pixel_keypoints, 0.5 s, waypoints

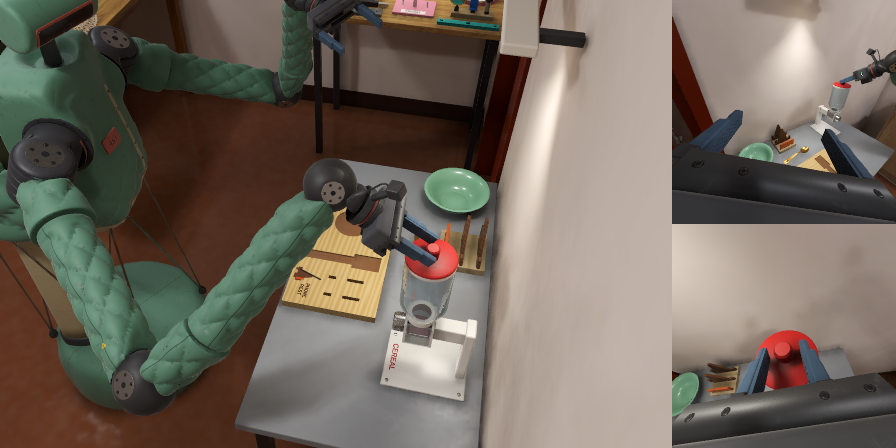R 159 41 1050, 81 50 30, -18 71 -68, 42. L 53 -436 1406, 68 64 -37, -73 60 -31, 110. Base. Camera 1958, 0 -69 -72

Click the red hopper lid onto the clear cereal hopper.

R491431465553457480545519453 L487179500 B500500500
